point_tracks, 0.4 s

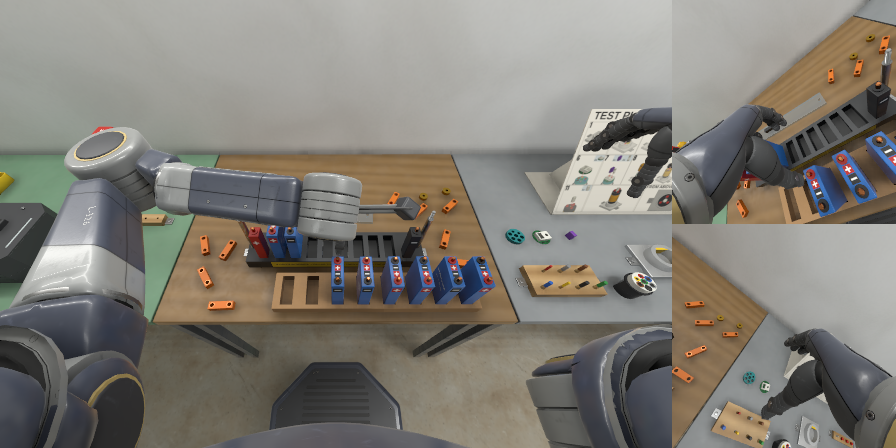R 495 -103 450, 1 58 81, -1 -81 58, 96, tips 15 -12 123, 21 106 124, 4 106 125, -13 107 122, -28 104 102. L 6 9 516, 0 58 81, 1 81 -58, 82, tips 15 2 125, 24 -95 125, 6 -95 126, -10 -41 65, -22 -39 59. Base. Head 0 54. Camera 631, 0 -58 -81
0: (688.1, 99.5, 0.352)
1: (634.7, 189.2, 0.416)
2: (592.4, 144.7, 0.483)
3: (0.015, -0.012, 0.123)
4: (0.021, 0.106, 0.124)
5: (0.004, 0.106, 0.125)
6: (-0.013, 0.107, 0.122)
7: (-0.028, 0.104, 0.102)
10: (338.7, 186.5, 0.418)
11: (338.4, 249.3, 0.486)
12: (337.4, 208.0, 0.545)
13: (0.015, 0.002, 0.125)
14: (0.024, -0.095, 0.125)
15: (0.006, -0.095, 0.126)
16: (-0.010, -0.041, 0.065)
17: (-0.022, -0.039, 0.059)
base: (0.000, 0.000, 0.000)
head: (-0.001, 0.949)

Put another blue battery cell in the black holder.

0: (687.9, 100.2, 0.352)
1: (634.5, 189.7, 0.416)
2: (592.3, 145.2, 0.484)
10: (390.2, 208.1, 0.398)
11: (382.4, 270.6, 0.465)
12: (376.3, 225.2, 0.525)
16: (-0.010, -0.040, 0.066)
17: (-0.022, -0.040, 0.059)
